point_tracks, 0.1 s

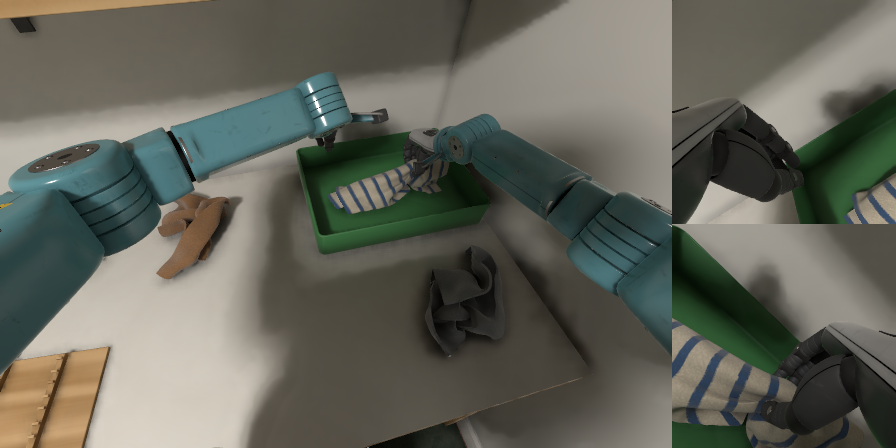R 181 -135 761, -4 48 88, -25 -85 46, 20, tips 15 30 124, 21 65 125, 4 66 125. L -19 -165 656, 9 44 89, 31 84 -44, 2, tips 15 -38 124, 21 -56 126, 4 -56 125. Base. Head 0 52. Camera 596, 0 -62 -78
0: (427.1, 127.9, 0.656)
1: (415.2, 172.4, 0.751)
2: (409.1, 159.1, 0.770)
3: (0.015, 0.030, 0.124)
4: (0.021, 0.065, 0.125)
5: (0.004, 0.066, 0.125)
10: (317.3, 94.7, 0.549)
11: (327.4, 145.6, 0.651)
12: (324.2, 137.6, 0.661)
13: (0.015, -0.038, 0.124)
14: (0.021, -0.056, 0.126)
15: (0.004, -0.056, 0.125)
base: (0.000, 0.000, 0.000)
head: (0.000, 0.901)

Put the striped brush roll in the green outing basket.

0: (423.2, 133.1, 0.664)
1: (411.4, 174.5, 0.762)
2: (407.5, 166.2, 0.774)
3: (0.016, 0.042, 0.121)
4: (0.021, 0.058, 0.123)
5: (0.004, 0.062, 0.124)
10: (317.4, 94.8, 0.549)
11: (327.5, 145.6, 0.651)
12: (324.3, 137.7, 0.661)
13: (0.015, -0.039, 0.124)
15: (0.004, -0.055, 0.125)
